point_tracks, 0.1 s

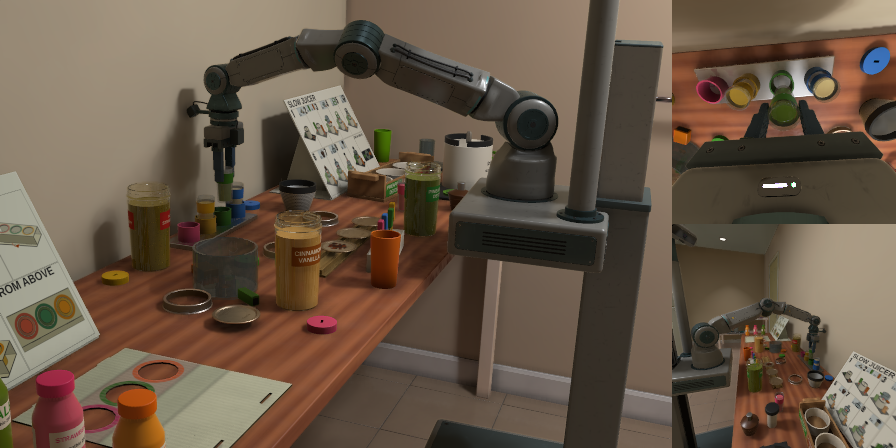R -264 -117 1944, -2 96 28, 36 -26 90, 41. Base. Camera 569, 3 -96 -28
0: (222.9, 123.4, 1.910)
1: (217.2, 176.3, 1.916)
2: (229.8, 171.1, 1.971)
base: (0.000, 0.000, 0.000)

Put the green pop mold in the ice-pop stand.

0: (219.9, 125.2, 1.913)
1: (214.1, 177.7, 1.920)
2: (226.0, 172.9, 1.972)
